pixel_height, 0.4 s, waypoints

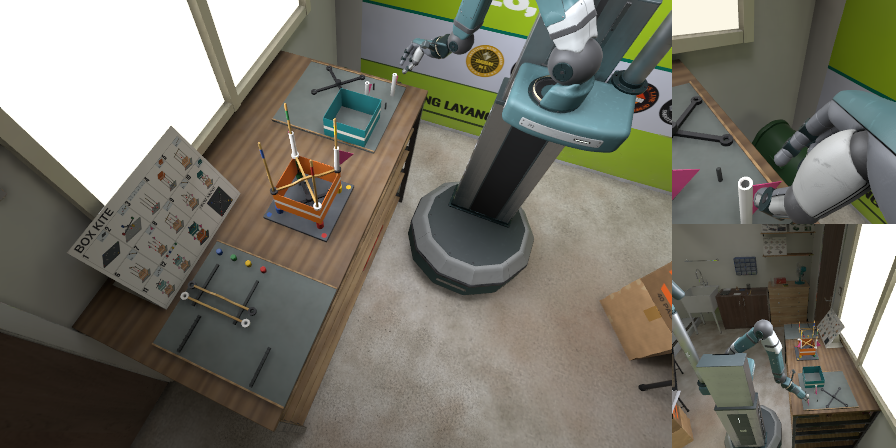R 206 943 1134, -55 83 -8, -13 0 99, 14, tips 15 26 124, 15 68 125, 6 43 74. Base. Camera 1076, -3 88 48, 100 3 0

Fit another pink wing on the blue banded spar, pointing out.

R395074099501494500501t500500500i500500500m500500500
